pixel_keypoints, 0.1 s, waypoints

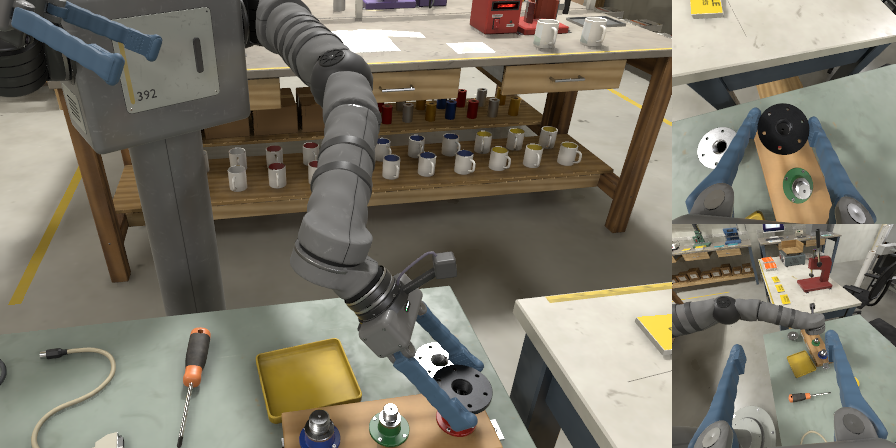R -240 -198 647, 90 40 20, -1 45 -89, 124. L 160 208 685, 67 72 21, -30 51 -80, 72. Camera 1460, 0 -84 -54

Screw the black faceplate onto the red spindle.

R197177500 L576629534610780516642716490
